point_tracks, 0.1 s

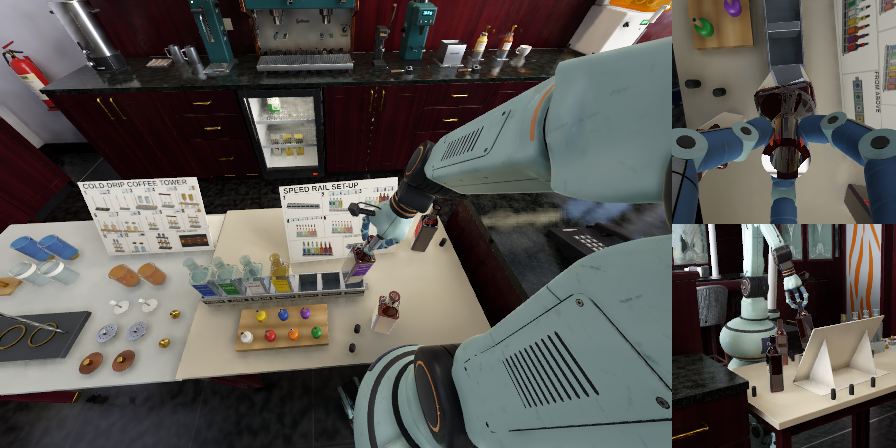R 88 50 574, -30 56 77, 49 -61 63, 21, tips 0 -18 145, 18 10 146, -15 8 145. Base. Camera 1552, 0 -63 -77
0: (393.7, 215.1, 0.481)
1: (366.8, 248.6, 0.561)
2: (373.1, 237.8, 0.587)
3: (0.000, -0.018, 0.145)
4: (0.018, 0.010, 0.146)
5: (-0.015, 0.008, 0.145)
base: (0.000, 0.000, 0.000)

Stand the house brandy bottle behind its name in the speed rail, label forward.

0: (370.4, 219.1, 0.483)
1: (347.6, 247.6, 0.571)
2: (353.1, 241.4, 0.586)
3: (0.000, 0.002, 0.134)
4: (-0.011, -0.007, 0.126)
5: (0.012, -0.004, 0.128)
